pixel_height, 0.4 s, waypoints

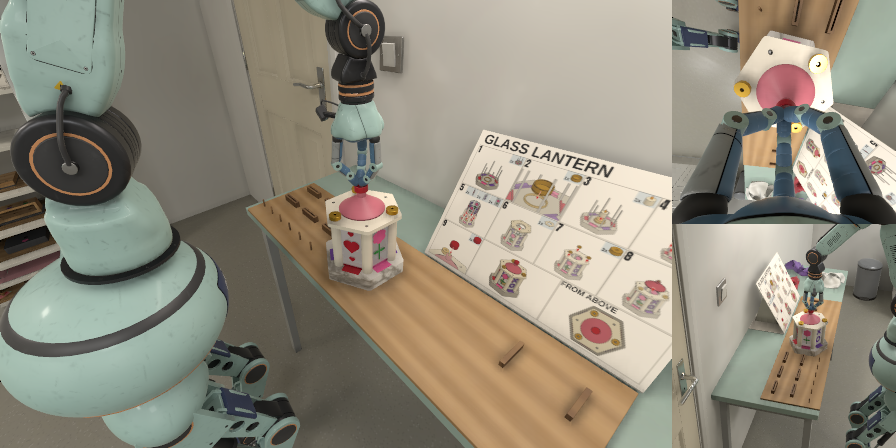R 24 288 554, 0 100 0, 96 0 28, 0, tips 0 -7 144, 6 3 144, -6 3 144. Base. Camera 513, -4 58 81, 100 7 0

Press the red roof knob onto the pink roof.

R359175231500500500506t500490502i508505501m492504501 B500500500
